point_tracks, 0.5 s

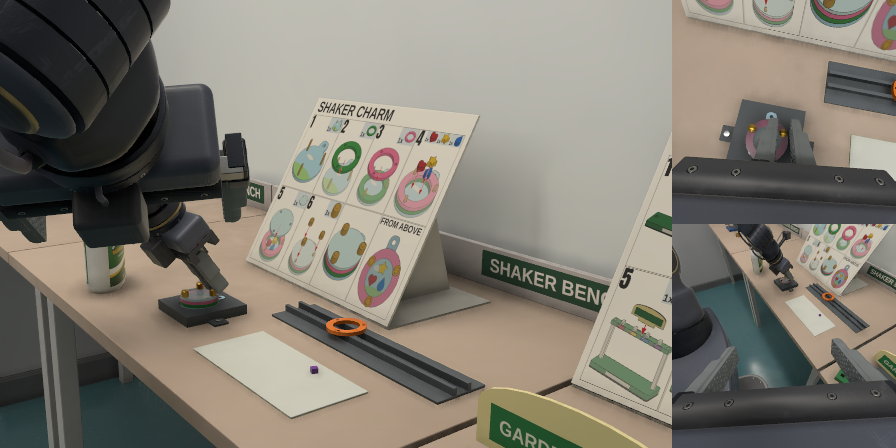R -127 -8 479, -11 30 95, 98 -11 15, 110. L -170 79 1055, 42 70 58, 68 17 -71, 14. Camera 370, 1 -97 -23
0: (97.7, 131.7, 0.365)
1: (25.0, 221.9, 0.469)
2: (236.6, 200.2, 0.489)
10: (164.6, 219.1, 0.986)
11: (219.4, 282.7, 1.043)
12: (205.7, 277.2, 1.067)

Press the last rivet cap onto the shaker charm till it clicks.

0: (97.3, 132.7, 0.365)
1: (24.8, 222.5, 0.469)
2: (236.5, 200.6, 0.488)
10: (143.0, 183.3, 0.953)
11: (207.8, 252.3, 1.005)
12: (173.3, 242.9, 1.050)
